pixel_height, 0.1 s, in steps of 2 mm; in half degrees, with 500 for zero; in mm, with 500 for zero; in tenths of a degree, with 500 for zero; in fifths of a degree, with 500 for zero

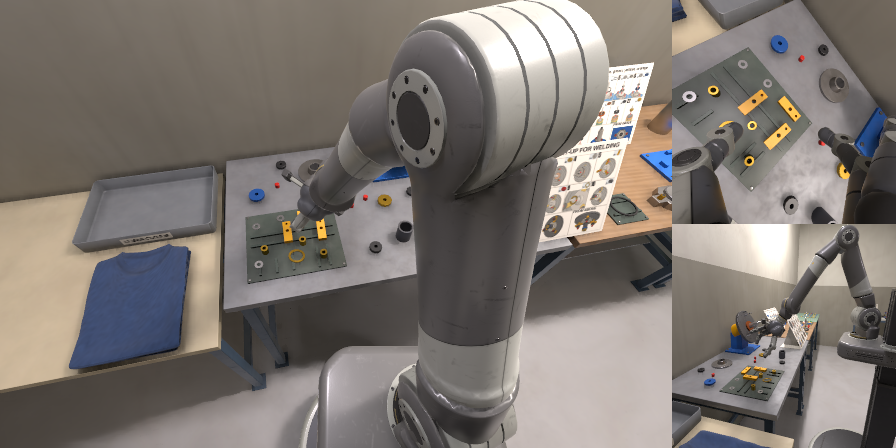R -72 656 543, -26 83 50, 55 -30 78, 103, tips 0 -68 176, 30 125 157, 0 58 178, -30 125 157. Base. Head 0 54. Camera 1693, 0 81 59, 100 0 0

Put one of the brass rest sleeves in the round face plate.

R310208515495494494483t500508500m500489500r500500500 B500500500
